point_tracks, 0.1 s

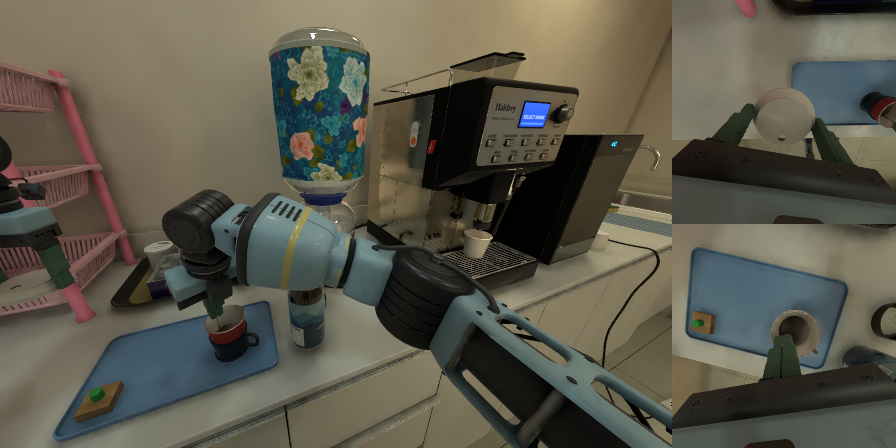R -230 164 427, -22 81 55, 67 -28 69, 0. L -499 95 367, 0 93 38, 99 -5 12, 81. Base. Head -17 22. Camera 435, 0 -93 -38
0: (208.3, 264.2, 0.361)
1: (208.4, 311.8, 0.420)
2: (219.4, 306.0, 0.434)
10: (-12.0, 212.0, 0.322)
11: (65.9, 278.6, 0.373)
12: (-5.5, 283.8, 0.361)
base: (0.000, 0.000, 0.000)
head: (-0.300, 0.386)

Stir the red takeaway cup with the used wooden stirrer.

0: (218.6, 263.7, 0.362)
1: (217.2, 311.4, 0.421)
2: (227.9, 305.7, 0.434)
10: (-11.7, 211.9, 0.322)
11: (65.3, 278.6, 0.373)
12: (-4.6, 283.7, 0.361)
